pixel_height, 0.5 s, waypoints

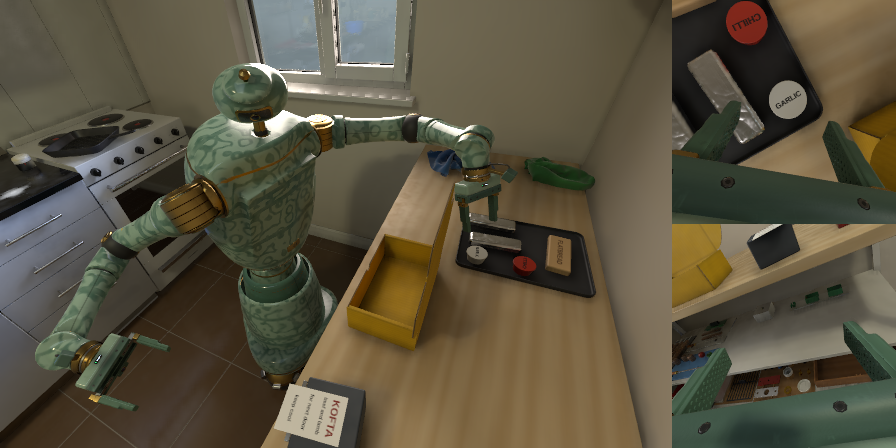R -459 652 307, 95 22 -21, -26 19 -95, 110. L 349 550 642, 15 93 -33, -91 0 -42, 81. Base. Camera 670, -5 63 77, 100 7 0

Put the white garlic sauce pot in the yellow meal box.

R147375018 L481225117501502501500 B500500500
